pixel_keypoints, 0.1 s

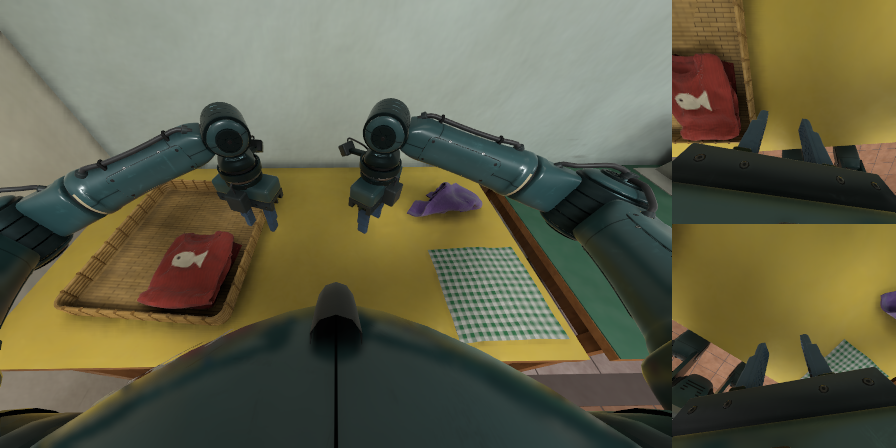R 74 -10 495, -1 64 77, 60 -61 52, 45. L -161 -4 494, 0 64 77, 96 22 -19, 44. Base. Head 0 50. Camera 588, 0 -64 -77

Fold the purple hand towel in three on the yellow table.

R541425499 L408430499 B501475502
